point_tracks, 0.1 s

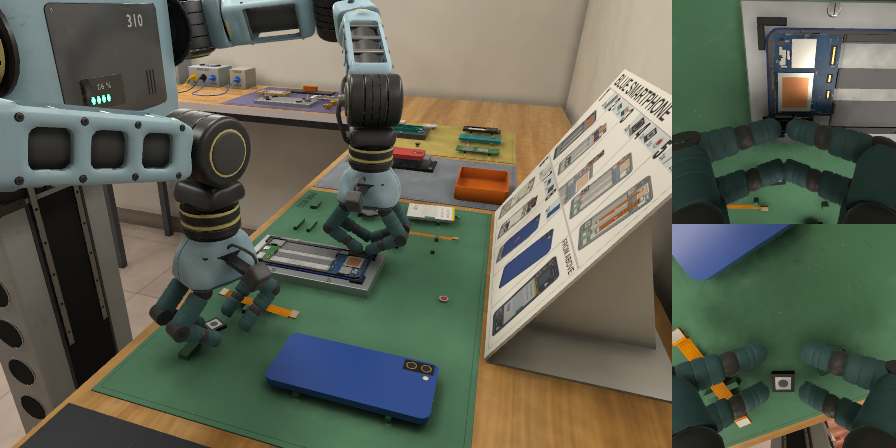R -130 127 548, -2 91 42, -72 28 -63, 23, tips 19 -19 109, 19 20 109, -19 20 109, -19 -20 109. L 45 42 704, -1 90 43, -95 -14 28, 3, tips 19 9 110, 19 -10 110, -19 -6 108, -19 6 107. Base. Camera 349, 2 -91 -42
0: (212.3, 240.4, 0.497)
1: (237.6, 326.1, 0.561)
2: (205.0, 342.0, 0.534)
3: (0.019, -0.019, 0.109)
4: (0.019, 0.020, 0.109)
5: (-0.019, 0.020, 0.109)
6: (-0.019, -0.020, 0.109)
10: (369.1, 174.2, 0.653)
11: (358.3, 250.2, 0.707)
12: (373.3, 252.7, 0.701)
13: (0.019, 0.009, 0.110)
14: (0.019, -0.010, 0.110)
15: (-0.019, -0.006, 0.108)
16: (-0.019, 0.006, 0.107)
base: (0.000, 0.000, 0.000)

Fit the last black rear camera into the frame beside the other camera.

0: (212.4, 244.4, 0.499)
1: (237.8, 329.3, 0.563)
2: (205.2, 345.4, 0.536)
3: (0.019, -0.020, 0.108)
10: (369.0, 175.0, 0.653)
11: (359.2, 251.0, 0.707)
12: (372.3, 253.2, 0.702)
13: (0.019, 0.004, 0.106)
14: (0.019, 0.001, 0.101)
15: (-0.019, 0.000, 0.104)
16: (-0.019, 0.001, 0.104)
